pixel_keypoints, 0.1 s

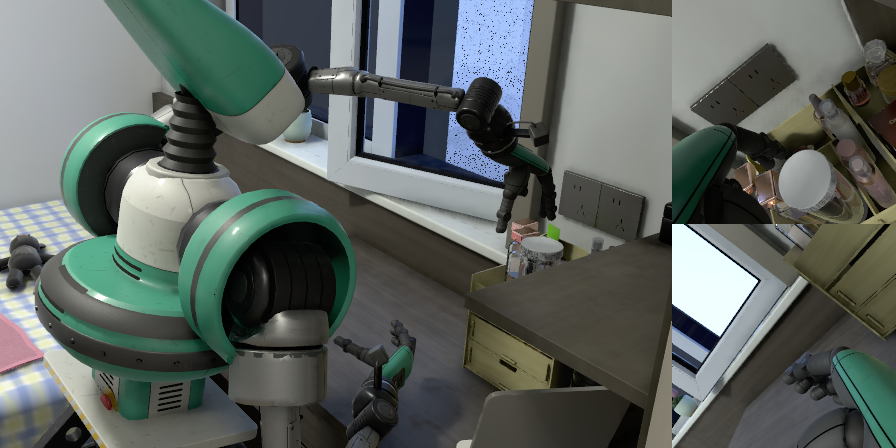R 57 190 1381, -46 -39 80, 89 -16 43, 95, tips 15 -8 124, 21 101 125, 4 102 125, -13 103 121, -28 101 104. L 302 -10 1292, 0 93 36, -81 21 -54, 92, tips 16 6 124, 24 -102 126, 6 -100 125, -10 -40 62, -21 -40 55. Base. Camera 781, 3 -93 -37

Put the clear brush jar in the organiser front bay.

R569720500502675499561652501i500500500m500500499r500499500l500501500 L673379477642499478689479477t500500500i500503500m500501500r500500501l501501502 B500500500
